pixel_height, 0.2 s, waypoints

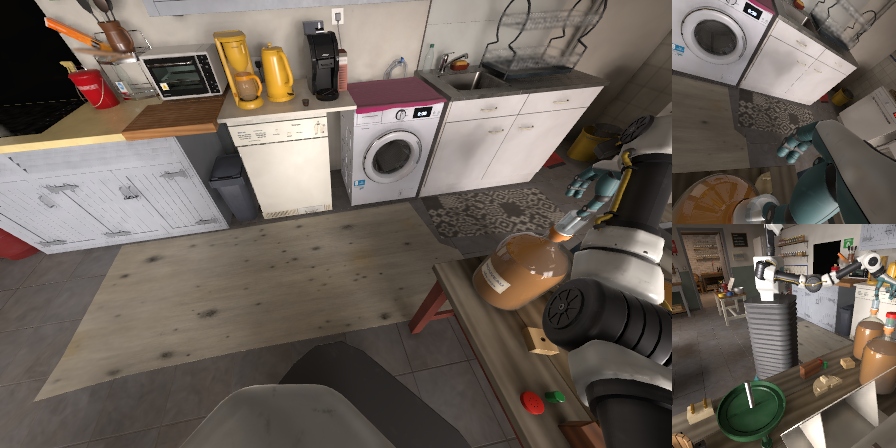R 562 379 389, 0 100 2, 41 -2 91, 55, tips 14 12 124, 24 82 126, 7 82 125, -10 40 65, -21 39 60. Base. Camera 765, -2 75 66, 100 3 0

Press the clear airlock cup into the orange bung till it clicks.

R570209360500500501499t501501500i500500500m500500500r500500499l501501500 B500500500
